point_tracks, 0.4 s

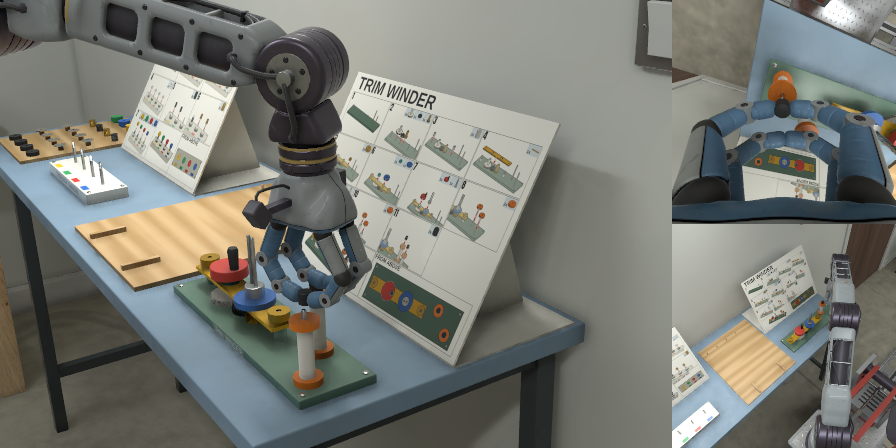R -21 81 956, 5 93 36, -78 -19 60, 10, tips 19 -14 131, 18 12 130, -18 7 128, -18 -5 128. Base. Camera 1335, -4 -94 -35
0: (309.3, 193.5, 0.913)
1: (326.1, 300.7, 0.947)
2: (304.9, 294.0, 0.965)
3: (0.019, -0.014, 0.131)
4: (0.018, 0.012, 0.130)
5: (-0.018, 0.007, 0.128)
6: (-0.018, -0.005, 0.128)
base: (0.000, 0.000, 0.000)

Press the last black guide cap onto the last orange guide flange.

0: (307.9, 203.7, 0.915)
1: (321.1, 309.2, 0.952)
2: (307.2, 304.6, 0.964)
3: (0.019, -0.007, 0.127)
4: (0.020, 0.001, 0.124)
5: (-0.018, 0.002, 0.125)
6: (-0.018, -0.002, 0.126)
